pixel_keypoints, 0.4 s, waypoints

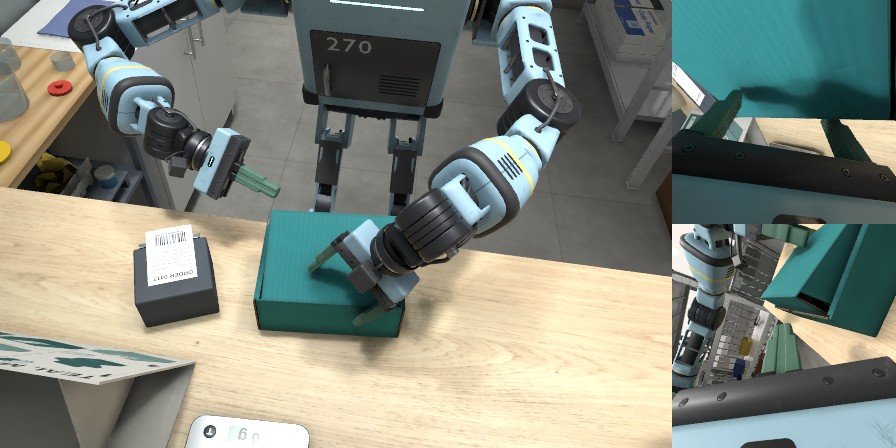R -108 -57 877, 88 47 -8, -44 87 24, 0. L 5 101 788, -55 48 69, 64 77 -3, 95. Base. Camera 765, 3 -65 -76

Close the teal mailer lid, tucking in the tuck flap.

R345385503406421485398455507 L548480461515565467489528464 B501500500
